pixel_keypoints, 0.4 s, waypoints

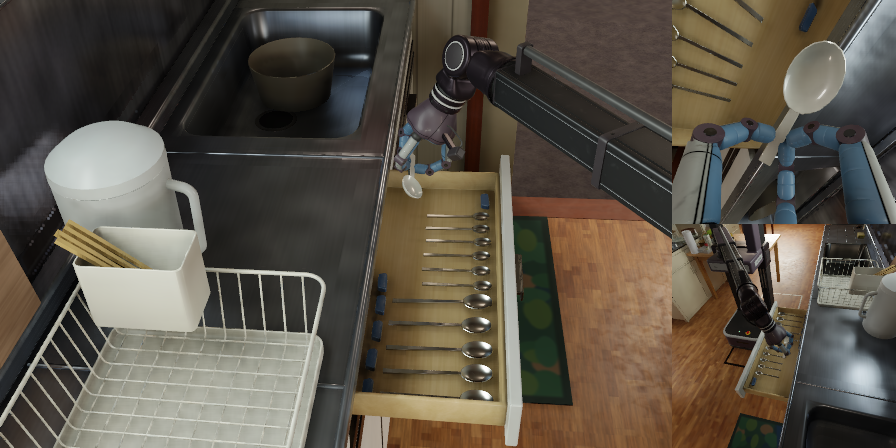R 130 -104 1420, -37 68 63, -92 -38 -13, 9, tips 0 -19 132, 10 6 130, -4 5 131. Camera 973, -7 -78 -62

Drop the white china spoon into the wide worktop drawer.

R597399539574472536565466537t500505497i498499498m504495497
